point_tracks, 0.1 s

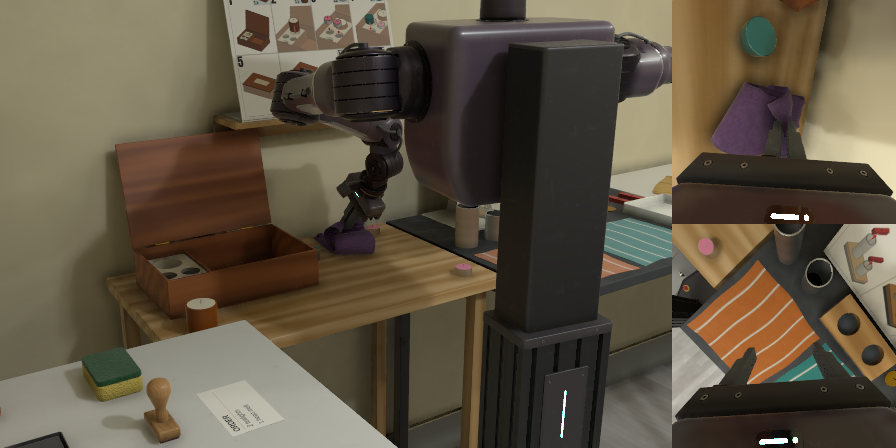R 524 -94 1795, -20 93 31, 7 -30 95, 81. L 27 -5 1854, -38 62 69, -46 -77 44, 7. Camera 1426, -1 -95 -30
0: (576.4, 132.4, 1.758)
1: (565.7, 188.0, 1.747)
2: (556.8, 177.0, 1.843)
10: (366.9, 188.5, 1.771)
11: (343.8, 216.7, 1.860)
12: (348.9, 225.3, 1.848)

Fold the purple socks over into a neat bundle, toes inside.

10: (368.2, 192.6, 1.799)
11: (341.8, 220.1, 1.881)
12: (347.4, 228.3, 1.872)
